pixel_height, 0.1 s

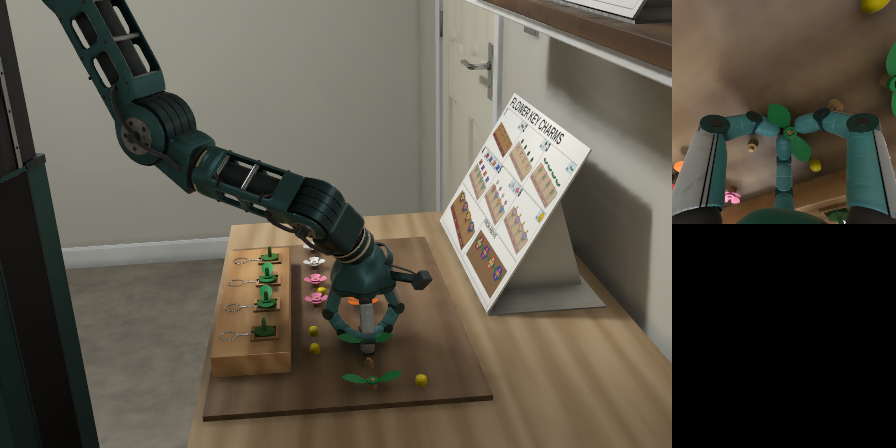R 14 580 1009, 0 100 0, -84 0 -55, 17, tips 0 -15 137, 20 11 137, -11 7 137. Base. Camera 592, -2 36 93, 100 5 0

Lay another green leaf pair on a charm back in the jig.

R365343012500500500494t500504500i500499500m505497500
